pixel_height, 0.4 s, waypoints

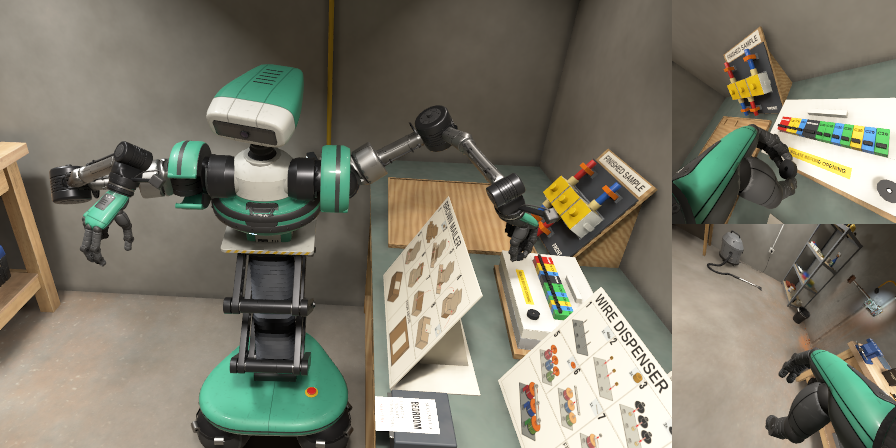R -487 619 944, 1 100 0, -57 0 -82, 55, tips 15 12 124, 24 82 125, 6 82 125, -10 41 66, -21 39 60. L 462 645 1016, -2 100 -1, -75 -2 -66, 20, tips 15 -30 124, 24 -66 125, 6 -65 125, -10 -43 56, -22 -42 51. Base. Camera 826, 1 49 87, 100 -3 0

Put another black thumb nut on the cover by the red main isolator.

R113251207t500500500i500500500m500500500r499500499l500500500 L517248182500496500485t500491498i499506498m500503499r500500500l500500500 B500500500
